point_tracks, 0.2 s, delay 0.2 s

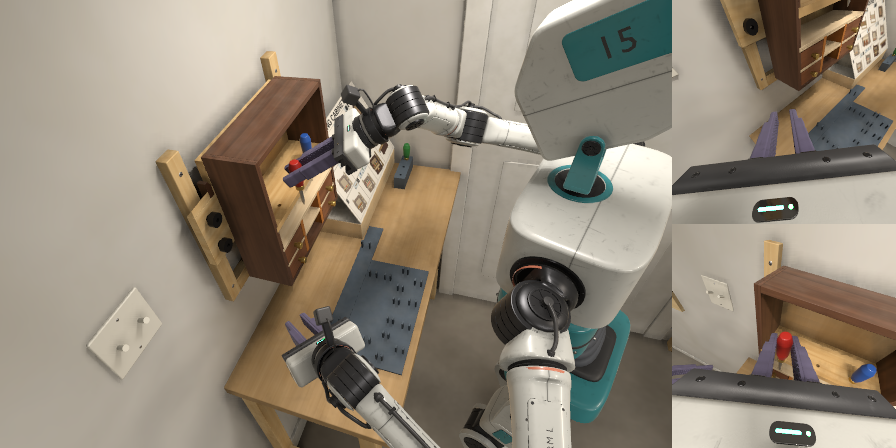R -88 -98 851, -82 40 41, 1 -71 71, 25. L -75 199 851, -39 -10 92, 84 -44 31, 22. Base. Camera 1040, -11 -70 -70
0: (340.8, 144.7, 0.802)
1: (290.0, 180.7, 0.835)
2: (291.8, 166.4, 0.867)
10: (318.7, 345.4, 0.741)
11: (306.5, 318.0, 0.858)
12: (288.0, 328.8, 0.845)
base: (0.000, 0.000, 0.000)

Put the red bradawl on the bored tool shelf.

0: (336.8, 144.4, 0.804)
1: (286.5, 176.2, 0.845)
2: (287.3, 169.8, 0.859)
10: (318.7, 345.4, 0.741)
11: (306.6, 318.0, 0.858)
12: (288.1, 328.8, 0.845)
